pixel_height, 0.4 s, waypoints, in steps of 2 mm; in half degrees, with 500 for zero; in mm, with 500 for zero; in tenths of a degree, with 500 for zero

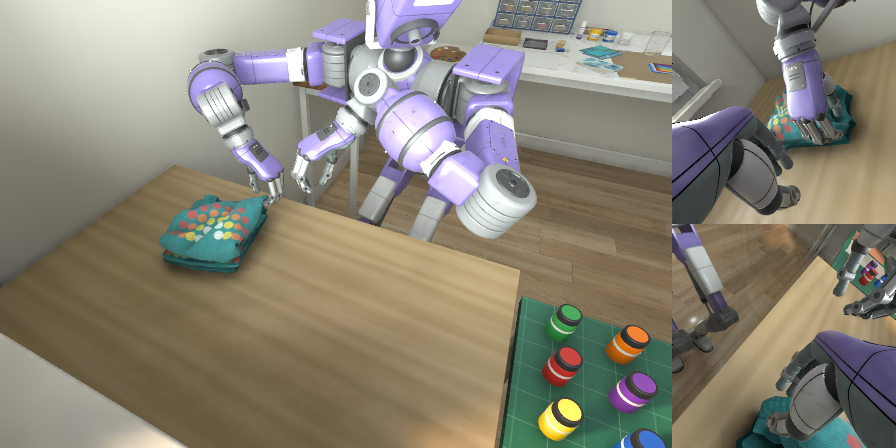R -173 544 710, -19 98 8, 90 21 -39, 27, tips 15 26 124, 21 68 125, 4 68 125, -13 67 122. L -48 470 652, -10 99 -3, 94 10 32, 20, tips 15 -29 124, 21 -64 125, 4 -65 125, -13 -65 121. Base. Camera 1404, 0 67 74, 100 1 0

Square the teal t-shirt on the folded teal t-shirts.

R265191430500500500499t500501500i500499500m500500500r500500500 L314180467500500500501t500500500i500500500m500500500r500500501 B500500500
